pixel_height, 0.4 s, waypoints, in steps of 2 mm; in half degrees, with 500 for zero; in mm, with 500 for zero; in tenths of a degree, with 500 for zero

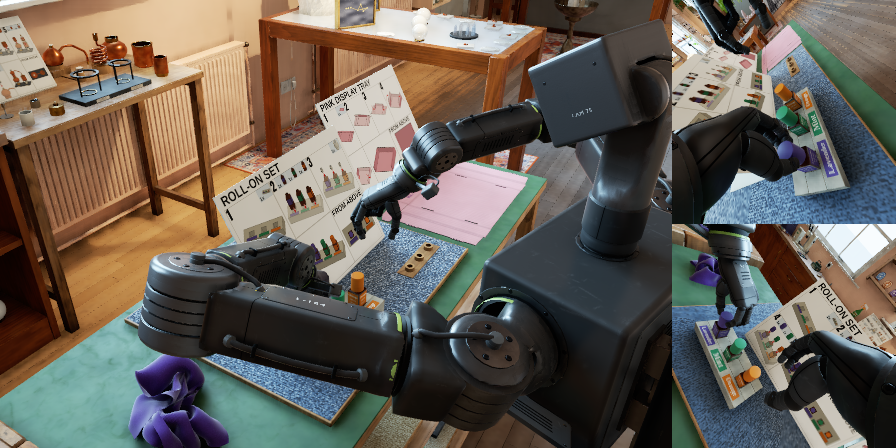R 79 607 961, 0 100 0, -99 0 14, 41, tips 12 12 105, 20 66 106, 6 67 106, -8 34 55, -18 33 50. L -34 702 841, 0 100 -1, -30 -1 -95, 17, tips 14 -25 104, 20 -55 105, 4 -54 105, -8 -33 50, -18 -33 45. Base. Camera 1678, 0 52 85, 100 0 0

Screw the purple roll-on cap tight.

R376232536500500500501t500500500i500500500m500500500r500500500l500500500 L315312488501579499485t500480493i499509497m501511496r500499499l500500499 B500500500
